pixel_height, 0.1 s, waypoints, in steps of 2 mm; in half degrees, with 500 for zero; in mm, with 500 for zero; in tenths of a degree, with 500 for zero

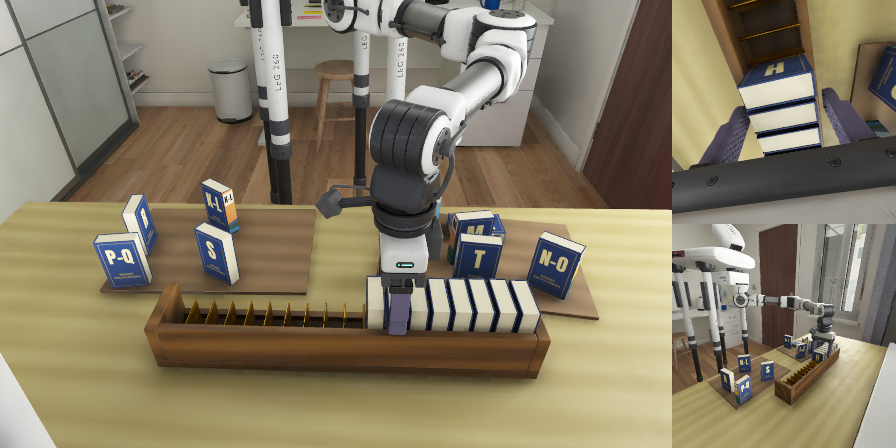R 68 421 414, 0 100 0, 5 0 100, 76. Base. Camera 1259, -1 59 81, 100 2 0

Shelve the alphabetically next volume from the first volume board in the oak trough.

R395296421501501499500 B500500500
